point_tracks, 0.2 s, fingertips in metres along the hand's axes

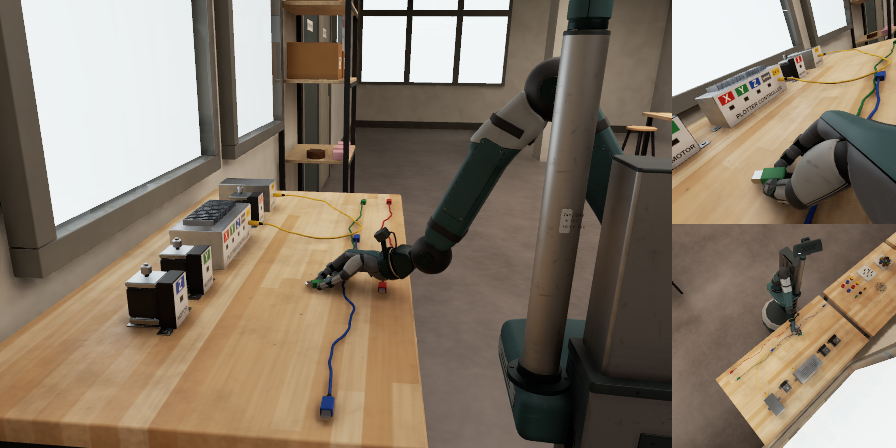R -29 119 1077, -86 52 -4, -22 -28 93, 4, tips 16 33 125, 16 61 126, 7 44 68. Base. Camera 439, 1 -96 -29
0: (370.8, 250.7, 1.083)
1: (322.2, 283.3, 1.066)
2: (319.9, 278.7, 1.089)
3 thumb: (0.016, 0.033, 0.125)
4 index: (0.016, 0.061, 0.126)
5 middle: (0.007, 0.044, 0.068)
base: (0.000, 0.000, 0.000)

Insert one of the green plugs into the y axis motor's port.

0: (370.9, 240.6, 1.078)
1: (322.1, 273.0, 1.064)
2: (320.2, 269.4, 1.082)
3 thumb: (0.017, 0.045, 0.121)
4 index: (0.018, 0.048, 0.121)
5 middle: (0.007, 0.044, 0.067)
base: (0.000, 0.000, 0.001)
